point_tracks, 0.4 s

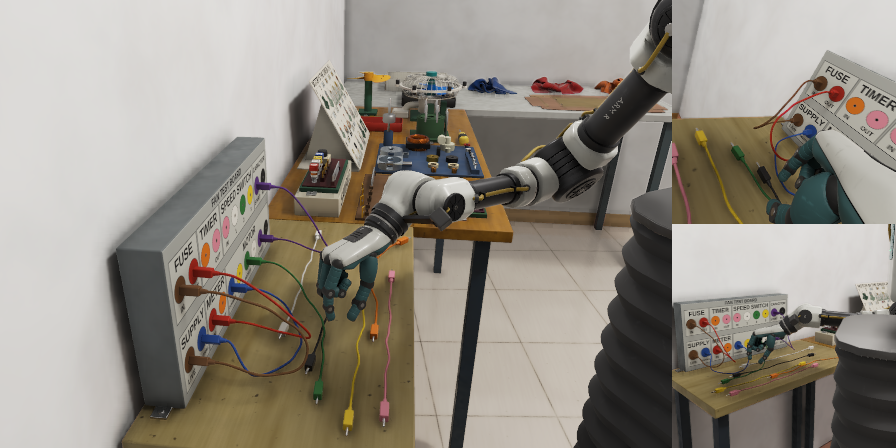R 9 136 832, -17 98 9, -84 -10 -54, 11, tips 15 28 124, 15 66 126, 6 43 74, -10 40 66, -21 39 60. Base. Camera 532, 0 -91 -42
0: (354.5, 234.8, 0.821)
1: (349.4, 311.3, 0.840)
2: (332.3, 311.1, 0.823)
3: (0.015, 0.028, 0.124)
4: (0.015, 0.066, 0.126)
5: (0.006, 0.043, 0.074)
6: (-0.010, 0.040, 0.066)
7: (-0.021, 0.039, 0.060)
base: (0.000, 0.000, 0.000)

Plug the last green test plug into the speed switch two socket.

0: (349.9, 248.9, 0.811)
1: (352.7, 329.9, 0.807)
2: (332.7, 328.9, 0.799)
5: (0.006, 0.043, 0.075)
